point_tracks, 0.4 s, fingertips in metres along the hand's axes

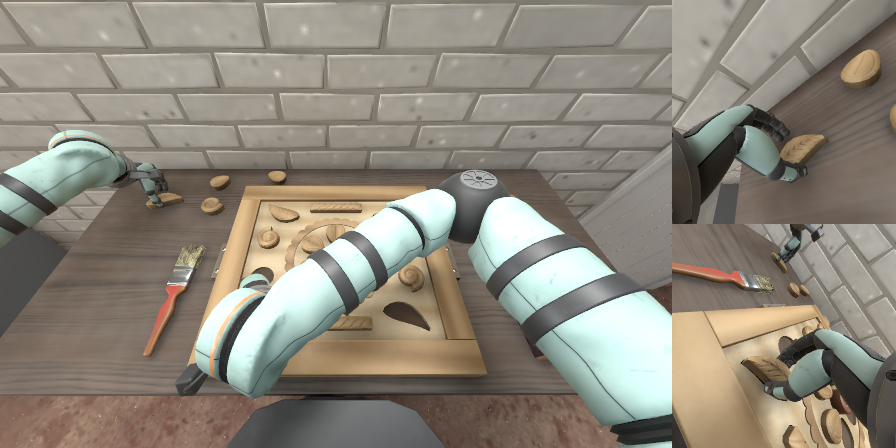R -122 144 411, 0 61 79, -37 -73 57, 28, tips 13 18 105, 18 58 105, 4 59 105. L -429 -73 596, 0 62 79, 31 75 -59, 45, tips 13 -10 105, 18 -67 105, 4 -68 105. Base. Head 0 40. Camera 451, 0 -61 -79
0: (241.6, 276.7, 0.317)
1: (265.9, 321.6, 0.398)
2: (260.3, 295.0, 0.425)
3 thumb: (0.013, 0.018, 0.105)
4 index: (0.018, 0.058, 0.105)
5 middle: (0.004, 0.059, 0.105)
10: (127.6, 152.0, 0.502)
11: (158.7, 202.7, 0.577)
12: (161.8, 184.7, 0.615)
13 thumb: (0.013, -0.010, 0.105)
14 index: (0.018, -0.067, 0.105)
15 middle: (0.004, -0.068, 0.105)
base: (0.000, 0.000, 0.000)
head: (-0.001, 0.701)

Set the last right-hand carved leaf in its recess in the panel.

0: (242.8, 278.6, 0.321)
1: (265.7, 318.3, 0.406)
2: (261.8, 299.9, 0.425)
3 thumb: (0.014, 0.033, 0.102)
4 index: (0.017, 0.048, 0.104)
5 middle: (0.004, 0.055, 0.104)
10: (130.0, 154.9, 0.508)
11: (160.7, 202.8, 0.587)
12: (163.1, 188.5, 0.617)
13 thumb: (0.013, -0.016, 0.105)
14 index: (0.018, -0.059, 0.105)
15 middle: (0.004, -0.060, 0.105)
